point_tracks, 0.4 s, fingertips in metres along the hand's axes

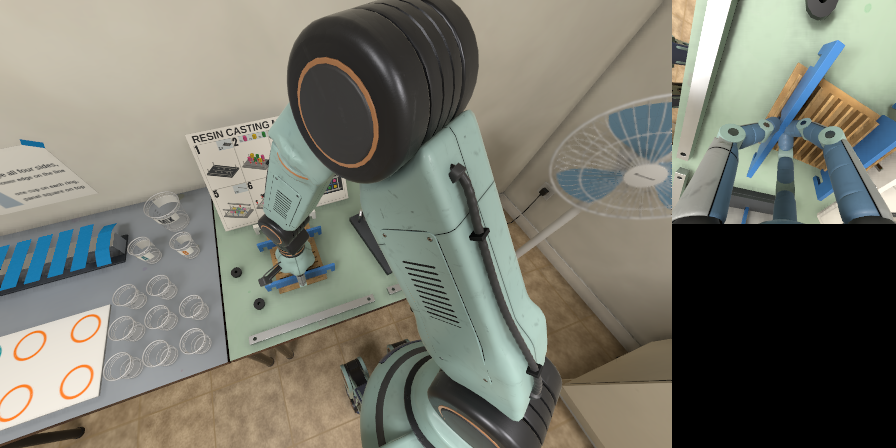R -98 134 705, 0 55 83, -32 -79 53, 2, tips 0 -12 146, 6 6 144, -5 6 146. Base. Camera 1515, 0 -54 -84
0: (293.0, 251.9, 0.605)
1: (300.2, 275.9, 0.699)
2: (298.1, 268.6, 0.711)
3 thumb: (0.000, -0.012, 0.146)
4 index: (0.006, 0.006, 0.144)
5 middle: (-0.005, 0.006, 0.146)
base: (0.000, 0.000, 0.000)

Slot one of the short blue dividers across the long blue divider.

0: (297.6, 233.5, 0.553)
1: (304.8, 265.0, 0.643)
2: (301.9, 251.3, 0.664)
3 thumb: (0.000, 0.011, 0.132)
4 index: (-0.016, -0.010, 0.126)
5 middle: (0.019, -0.012, 0.124)
